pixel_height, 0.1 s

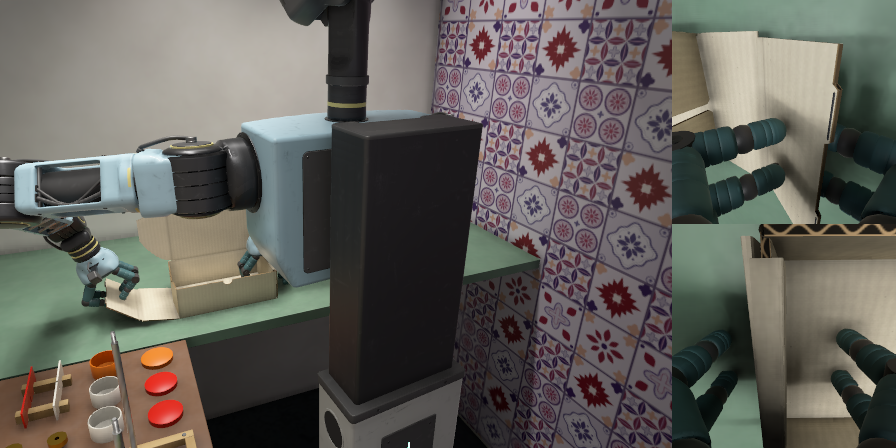R -170 591 1085, 0 100 0, -91 0 -41, 77, tips 19 -47 131, 19 47 131, -19 47 131, -19 -47 131. L -471 571 949, 36 92 17, -84 40 -38, 11, tips 19 21 109, 19 -7 109, -19 -7 109, -19 19 109. Base. Camera 607, 1 37 93, 100 -1 0

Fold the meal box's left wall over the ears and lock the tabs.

R265283005502500495505t500500500i500504501m500501501r500500500 L123295043497500505491t500494496i500506494m500506494r500491494
